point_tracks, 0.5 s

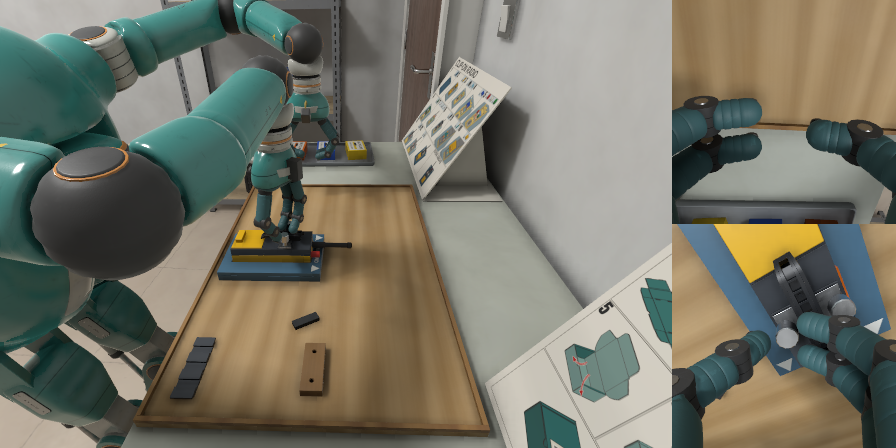R -92 8 617, 2 84 54, 45 -49 75, 16, tips 0 -17 145, 12 16 146, -12 16 146. L -58 -150 825, 1 84 54, -100 -1 4, 25, tips 0 21 129, 12 -20 131, -12 -20 130. Base. Camera 430, -2 -84 -54
0: (273.6, 162.0, 0.552)
1: (275.0, 233.1, 0.603)
2: (287.0, 222.5, 0.630)
3: (0.000, -0.017, 0.145)
4: (0.012, 0.016, 0.146)
5: (-0.012, 0.016, 0.146)
10: (306.5, 103.3, 0.761)
11: (299.8, 157.0, 0.826)
12: (319.3, 157.0, 0.825)
13: (0.000, 0.021, 0.129)
14: (0.012, -0.020, 0.131)
15: (-0.012, -0.020, 0.130)
base: (0.000, 0.000, 0.000)

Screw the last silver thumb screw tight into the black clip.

0: (275.5, 161.9, 0.552)
1: (287.7, 232.6, 0.604)
2: (277.7, 223.0, 0.629)
10: (306.5, 103.2, 0.761)
11: (299.7, 157.0, 0.826)
12: (319.4, 157.0, 0.824)
14: (0.012, -0.021, 0.130)
15: (-0.012, -0.021, 0.130)
